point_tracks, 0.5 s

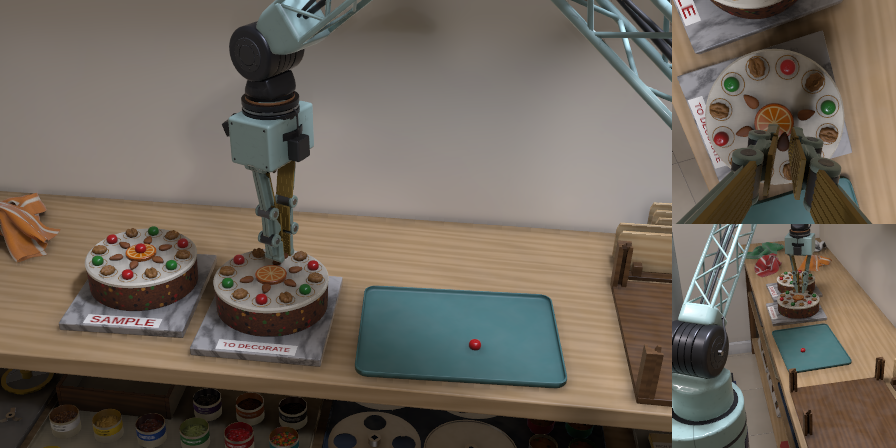R -95 34 1495, 2 88 47, 55 -41 73, 14. Camera 883, 0 -88 -48
0: (274.2, 178.6, 1.439)
1: (272.1, 247.7, 1.483)
2: (284.2, 239.1, 1.508)

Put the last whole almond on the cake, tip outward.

0: (245.3, 177.4, 1.460)
1: (242.5, 244.5, 1.507)
2: (255.2, 237.2, 1.529)
